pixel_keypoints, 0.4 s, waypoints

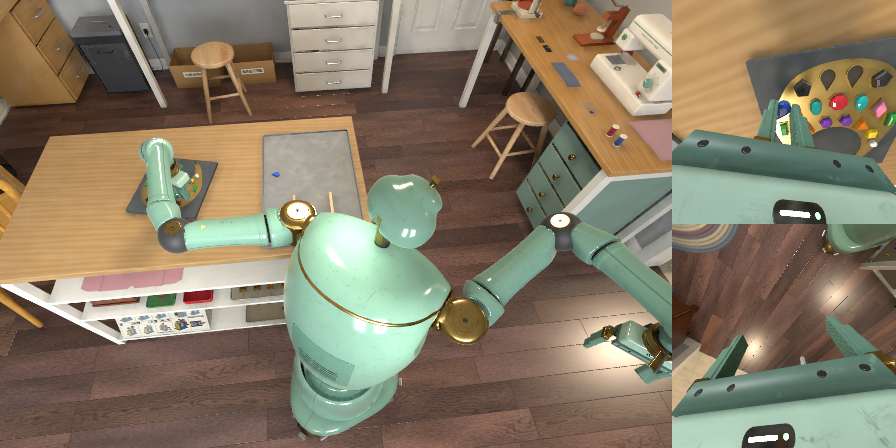R 630 301 781, -1 55 84, -83 -47 30, 110. L -522 -100 1196, 1 53 85, -88 -40 26, 18. Base. Camera 1009, 0 -54 -84

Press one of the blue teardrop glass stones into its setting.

R820678500810724501748673501 L314430496326464492334464501 B500500500
